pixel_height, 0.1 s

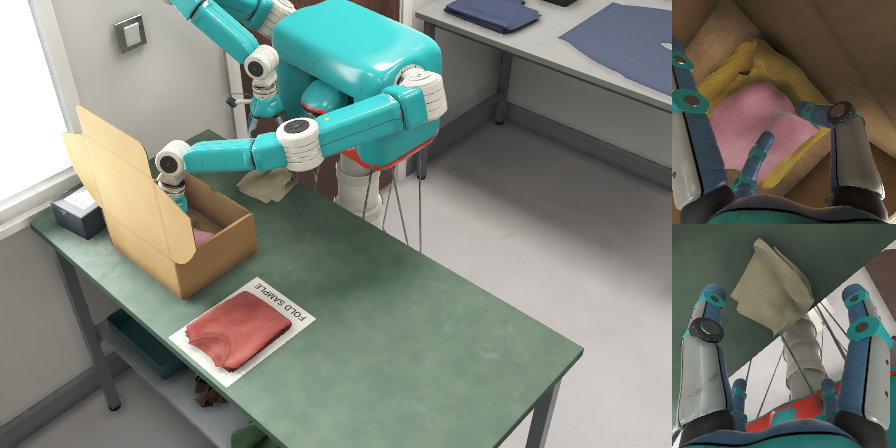R -207 1108 1681, 0 100 -1, 68 0 73, 126, tips 0 -73 123, 73 0 123, 0 73 123, -73 0 123. L -438 1180 1358, -23 96 -18, -66 -29 -70, 34, tips 0 24 123, 97 0 108, 0 -24 123, -96 0 109. Base. Camera 1257, -2 64 76, 100 3 0

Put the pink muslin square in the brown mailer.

R268135149t500500500i500500500m500500499r501500500 L164240073499500500501t500500500i500500500m500500500r499500499 B500500500
